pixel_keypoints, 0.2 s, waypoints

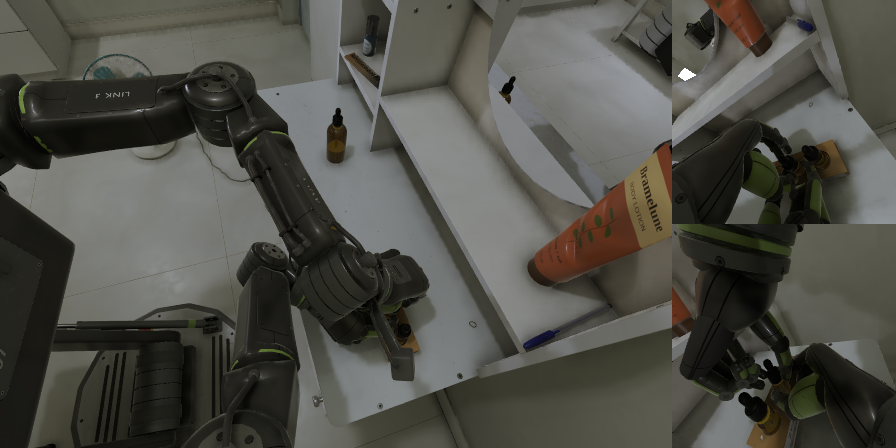R 88 146 565, 81 1 59, 34 81 -48, 6, tips 18 34 123, 15 66 124, 7 45 63, -10 43 56, -22 42 51. L 93 131 540, -4 52 86, -87 40 -29, 27, tips 15 -26 124, 24 -68 126, 6 -68 125, -10 -40 65, -21 -40 58. Base. Camera 594, 4 -51 -86

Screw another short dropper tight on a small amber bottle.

R493644500547619500552635506t502542475i510454474m500499500r500500500l501499501 L573577498548636491564599507t500500499i500500500m500500500r500500501l500500501 B500500500
